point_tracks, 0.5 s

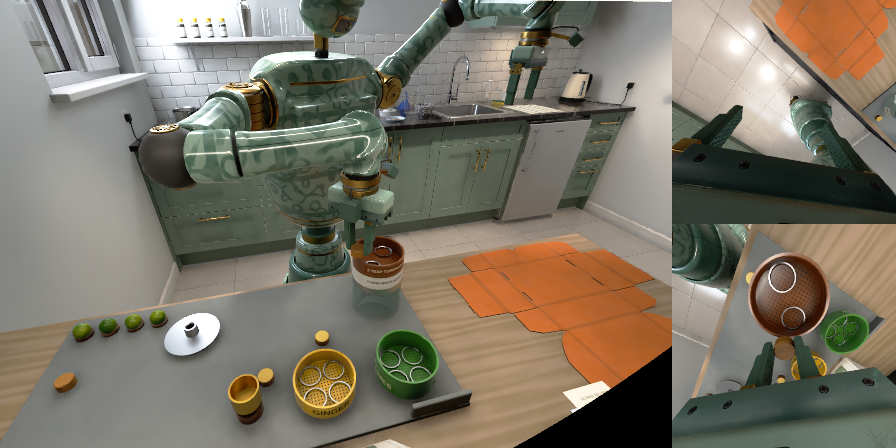R 46 42 599, 2 86 51, 84 27 -48, 28. L 499 -345 824, 2 86 51, -76 34 -54, 110. Base. Camera 1366, -2 -86 -51
0: (359.5, 188.7, 0.537)
1: (347.8, 240.7, 0.610)
2: (369.1, 248.1, 0.587)
10: (532.3, 45.1, 0.763)
11: (507.7, 99.1, 0.789)
12: (528.6, 93.5, 0.859)
base: (0.000, 0.000, 0.000)

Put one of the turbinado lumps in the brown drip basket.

0: (375.5, 188.8, 0.547)
1: (362.4, 240.4, 0.619)
2: (384.0, 246.7, 0.598)
10: (532.4, 45.1, 0.763)
11: (507.7, 99.1, 0.789)
12: (528.5, 93.6, 0.859)
